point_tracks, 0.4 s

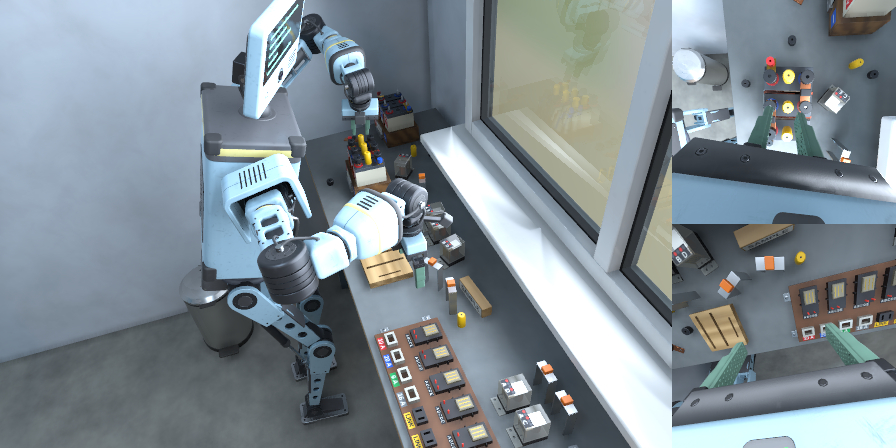R 180 98 1243, 15 74 66, 22 62 -75, 110. L 80 -303 1685, 6 51 86, 100 -2 -6, 31. Base. Camera 1113, -15 -74 -65
0: (407.3, 227.3, 1.164)
1: (401.6, 246.3, 1.292)
2: (419.7, 283.4, 1.194)
10: (358.8, 103.0, 1.582)
11: (367.4, 129.1, 1.683)
12: (351.7, 129.5, 1.686)
base: (0.000, 0.000, 0.000)

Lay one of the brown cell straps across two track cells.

0: (407.3, 227.1, 1.164)
1: (401.6, 246.0, 1.291)
2: (419.8, 283.2, 1.194)
10: (350.7, 133.5, 1.522)
11: (363.2, 160.9, 1.615)
12: (347.2, 159.9, 1.626)
